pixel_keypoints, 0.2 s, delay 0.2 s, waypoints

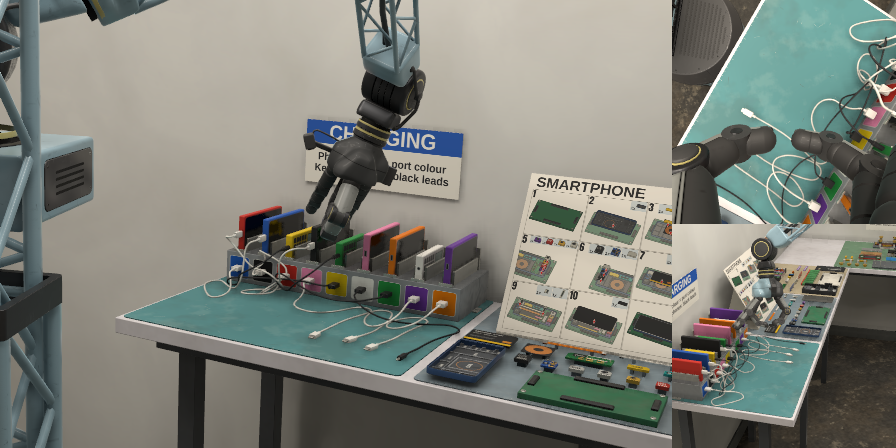R -18 18 1599, -41 89 19, -3 -22 98, 14, tips 0 -20 158, 30 123 158, 0 17 160, -30 124 157. Camera 495, 5 -98 -20

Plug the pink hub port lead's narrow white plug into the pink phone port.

R511420492483519486488517489t500500500i500501499m500500500r500500499
